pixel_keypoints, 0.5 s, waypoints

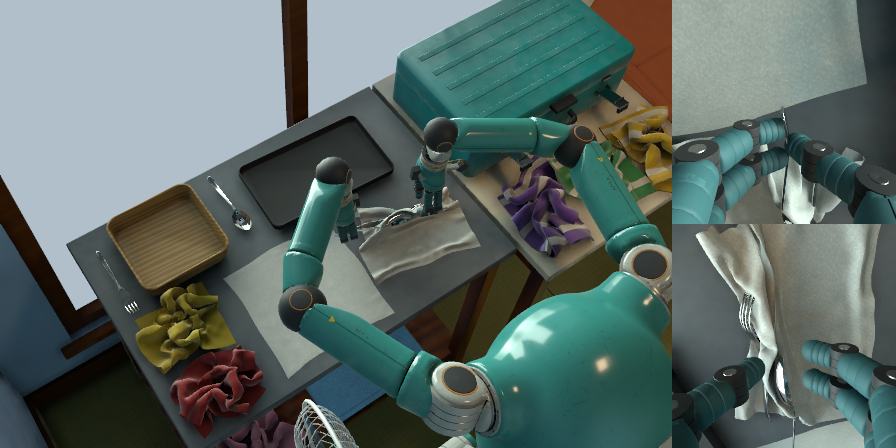R 198 -52 1905, -8 56 83, 28 81 -52, 26, tips 0 -22 145, 12 21 147, -12 21 147. L 25 17 1907, 13 51 85, -22 -82 52, 0, tips 0 9 145, 12 -5 145, -12 -4 145. Base. Camera 2466, 2 -52 -85

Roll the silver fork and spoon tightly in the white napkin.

R586420498573454499580482497t500499500i500500500m500500500 L503468500509504500511515500t500474484i500520489m500520488 B500500500
